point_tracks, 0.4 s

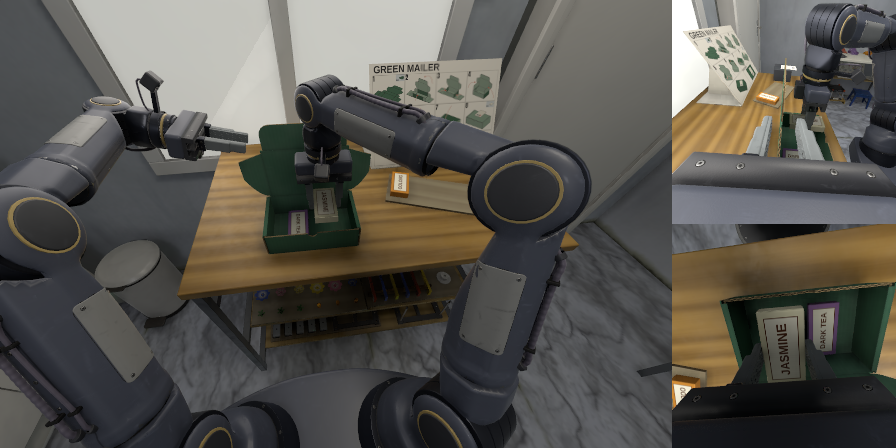R -26 -51 572, -1 67 74, -99 8 -8, 51. L -198 -170 514, 96 8 26, 12 73 -67, 30. Base. Camera 486, 0 -67 -74
0: (322.1, 155.6, 0.483)
1: (338.9, 199.7, 0.574)
2: (308.5, 201.9, 0.569)
10: (174.9, 131.4, 0.483)
11: (238.1, 147.7, 0.497)
12: (241.5, 135.5, 0.531)
base: (0.000, 0.000, 0.000)

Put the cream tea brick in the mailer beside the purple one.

0: (323.4, 181.6, 0.534)
1: (338.2, 218.4, 0.626)
2: (311.5, 220.5, 0.620)
10: (175.0, 131.4, 0.483)
11: (238.2, 147.7, 0.497)
12: (241.6, 135.5, 0.531)
